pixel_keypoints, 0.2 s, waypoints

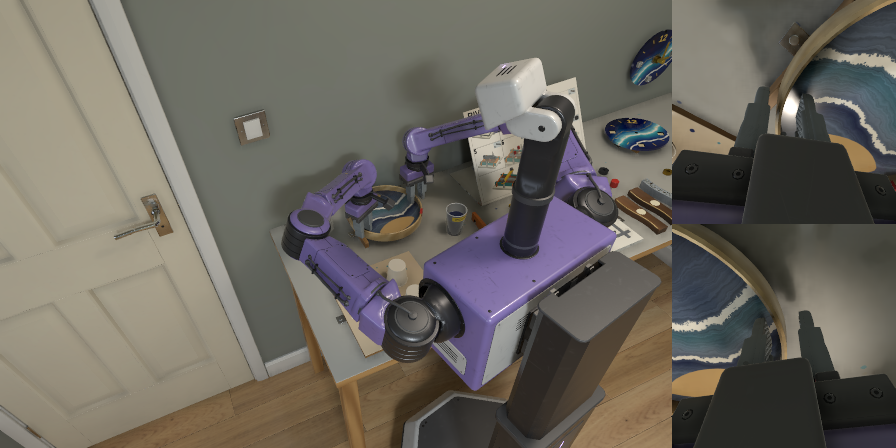R 255 -88 1477, 9 72 69, 90 -36 25, 29. L 83 17 1392, 10 72 69, 63 -58 52, 28. Base. Camera 1842, -10 -72 -69

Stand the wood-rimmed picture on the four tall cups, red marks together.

R579412500576459503581455497 L524462500528504495525510505 B500500500
